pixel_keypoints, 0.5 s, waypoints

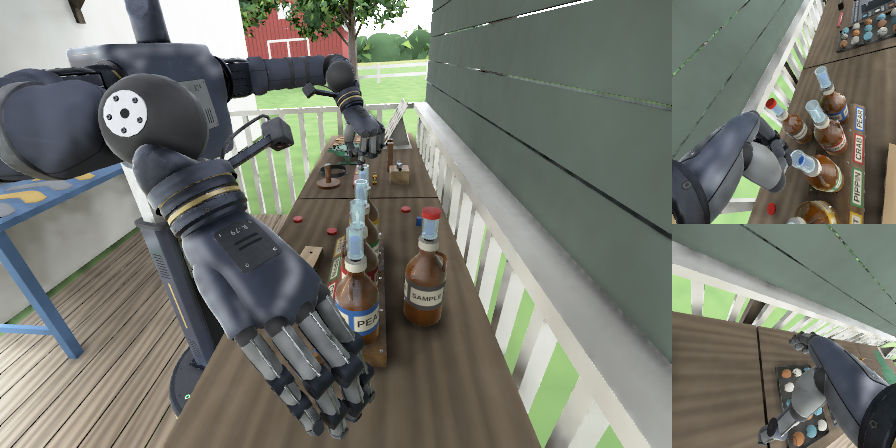R -37 116 283, 6 87 48, 76 27 -59, 96, tips 15 -26 115, 21 120 115, 4 120 116, -13 121 113, -28 116 93. L 60 -145 761, 2 91 42, -55 -34 76, 0, tips 24 -46 83, 17 -52 126, 6 -44 76, -10 -40 67, -22 -38 64. Base. Camera 583, -6 -87 -48

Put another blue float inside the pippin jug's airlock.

R438522500t500500500m500500500r500500500l500501499 L522330508521407499526409498t497502497i501504499m500500498r500500499l500500496 B500500500
